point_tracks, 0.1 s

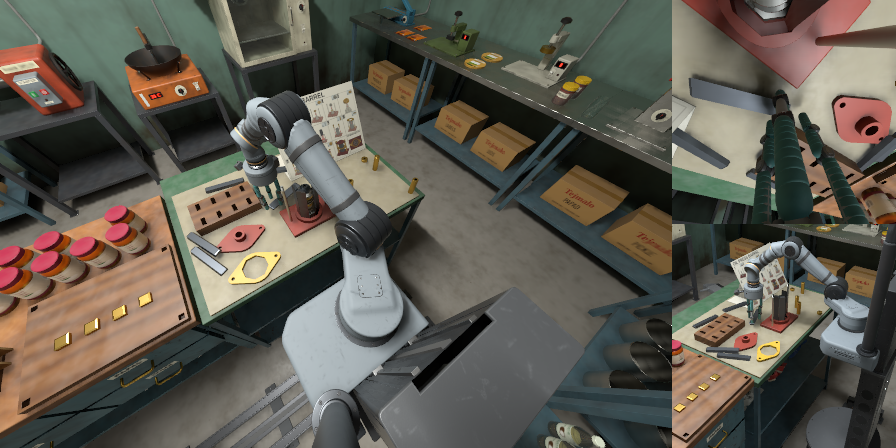R -253 -90 892, 0 55 84, 40 77 -50, 49. Base. Camera 746, 0 -55 -83
0: (263.6, 179.1, 0.792)
1: (269.4, 194.4, 0.910)
2: (273.9, 206.8, 0.875)
base: (0.000, 0.000, 0.000)

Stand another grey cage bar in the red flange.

0: (263.0, 180.9, 0.806)
1: (268.8, 195.9, 0.924)
2: (273.0, 208.2, 0.889)
